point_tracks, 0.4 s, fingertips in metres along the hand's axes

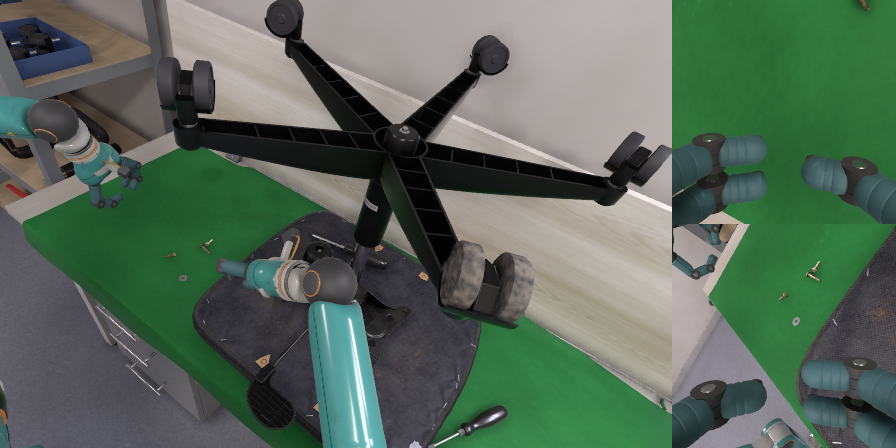R -173 88 671, -70 3 71, 67 37 64, 20, tips 0 -19 129, 12 18 131, -12 18 131. L -478 -70 866, 4 46 89, -41 82 -41, 19, tips 0 19 129, 12 -18 131, -12 -17 130. Camera 747, 15 -71 -69
0: (277.6, 277.7, 0.585)
1: (227.6, 269.9, 0.658)
2: (246.4, 276.2, 0.684)
3 thumb: (0.000, -0.019, 0.129)
4 index: (0.012, 0.018, 0.131)
5 middle: (-0.012, 0.018, 0.131)
10: (93.0, 160.1, 0.760)
11: (119.6, 198.8, 0.858)
12: (130.3, 185.5, 0.874)
13 thumb: (0.000, 0.019, 0.129)
14 index: (0.012, -0.018, 0.131)
15 middle: (-0.012, -0.017, 0.130)

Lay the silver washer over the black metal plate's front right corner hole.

0: (233.7, 240.9, 0.652)
1: (192.8, 256.1, 0.720)
2: (212.4, 261.1, 0.744)
3 thumb: (0.000, -0.019, 0.130)
10: (92.2, 159.5, 0.761)
11: (118.9, 198.2, 0.860)
12: (129.7, 184.6, 0.875)
